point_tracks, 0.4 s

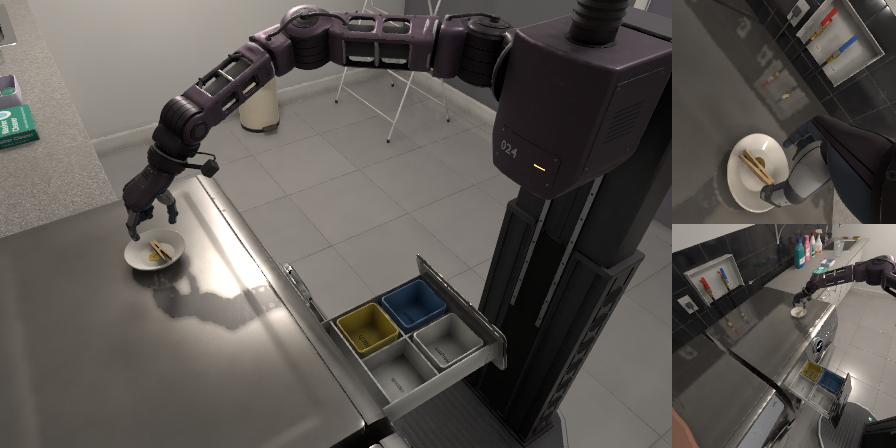R -321 6 874, -7 71 70, -75 43 -51, 37, tips 12 6 104, 13 73 105, 6 37 60, -8 34 53, -18 33 48. Camera 758, 0 -75 -66
0: (139.2, 173.0, 0.790)
1: (167.9, 219.5, 0.888)
2: (137.9, 233.3, 0.859)
3: (0.012, 0.006, 0.104)
4: (0.013, 0.073, 0.105)
5: (0.006, 0.037, 0.060)
6: (-0.008, 0.034, 0.053)
7: (-0.018, 0.033, 0.048)

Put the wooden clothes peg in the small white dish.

0: (163.4, 133.7, 0.765)
1: (184.8, 189.6, 0.860)
2: (151.7, 200.8, 0.825)
3: (0.012, 0.004, 0.104)
4: (0.013, 0.075, 0.105)
5: (0.006, 0.037, 0.061)
6: (-0.008, 0.034, 0.055)
7: (-0.018, 0.033, 0.049)
